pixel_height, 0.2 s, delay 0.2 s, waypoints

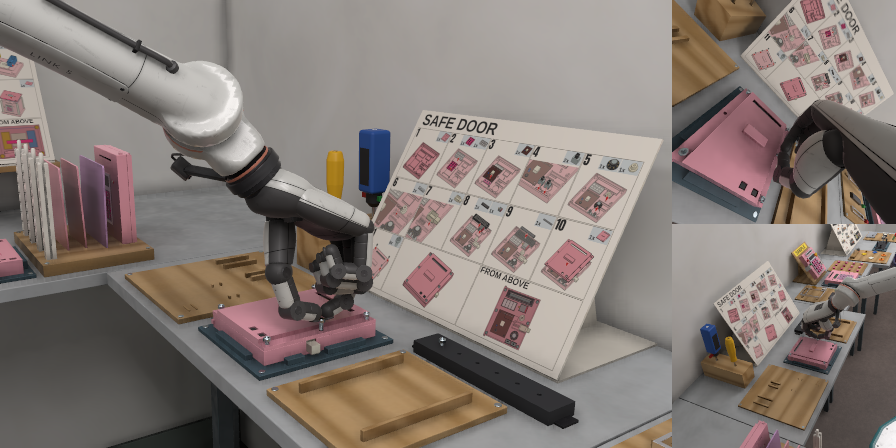R -13 327 804, 12 98 -18, 83 1 56, 0, tips 25 55 155, 26 77 158, 9 62 100, -14 58 89, -30 56 80. Base. Camera 362, 0 25 97, 100 -1 0

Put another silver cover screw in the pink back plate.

R323325030501499500500t500502499i500498499m500500500r500499501l501500500 B500501500
